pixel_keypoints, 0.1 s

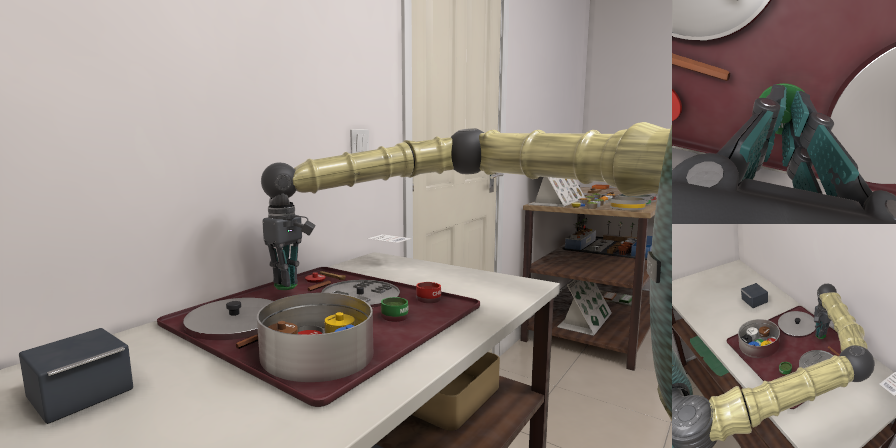R -123 127 1070, 3 98 18, -67 16 -72, 9. Base. Camera 361, -4 -98 -17

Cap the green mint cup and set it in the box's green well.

R463502475468576472462578477 B500500500
